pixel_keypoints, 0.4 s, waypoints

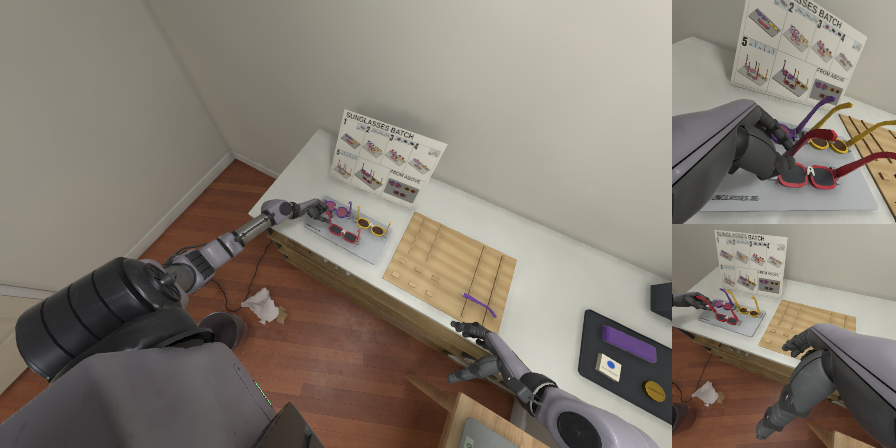R 268 282 512, -57 38 73, 44 -61 66, 96, tips 15 -12 123, 26 105 124, 5 106 125, -16 106 122, -40 102 103. L -31 -23 920, 74 57 35, -32 77 -56, 0, tips 15 -37 125, 21 -58 125, 5 -45 63, -12 -43 55, -28 -40 51. Base. Head 46 65. Camera 1727, 0 -42 -91

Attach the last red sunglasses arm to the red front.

Rt500500500i500500500r500500500 L468463503490492506491489500t503489497i499512496m500500501r500500500l500500500
